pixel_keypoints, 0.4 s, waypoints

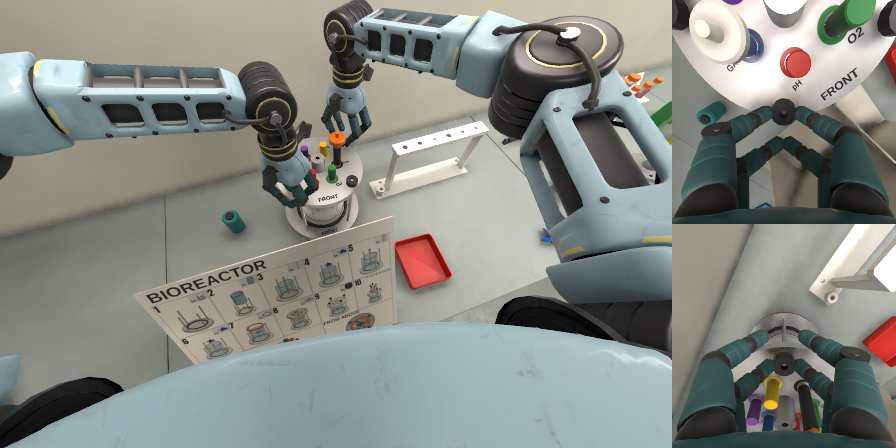R 23 -224 604, 0 48 88, 81 52 -28, 29, tips 19 -23 131, 19 23 131, -19 18 131, -19 -18 130. L -91 -58 513, 0 48 88, 90 39 -21, 20, tips 19 17 130, 19 -19 130, -19 -7 127, -19 6 127. Base. Camera 628, 0 -48 -88

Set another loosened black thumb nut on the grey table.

R514275442504347451518357453t500500500i500500500m500476489r500523489 L440378439458450455448443449t500490496i500515494m500505498r500495497 B500500500
